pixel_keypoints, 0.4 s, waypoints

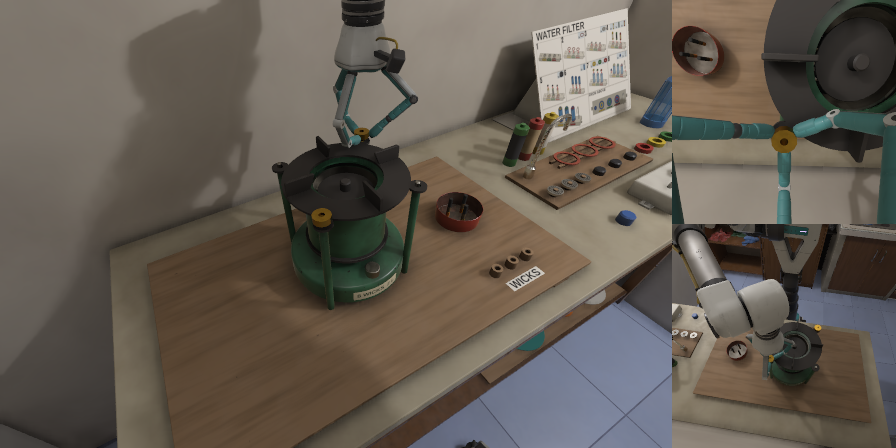R 47 -140 607, 4 73 69, -100 3 3, 22, tips 0 -18 166, 16 9 167, -15 9 167. Camera 1322, -5 -72 -69

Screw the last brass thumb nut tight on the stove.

R525286499535380515514392483t500496499i503502499m497503499
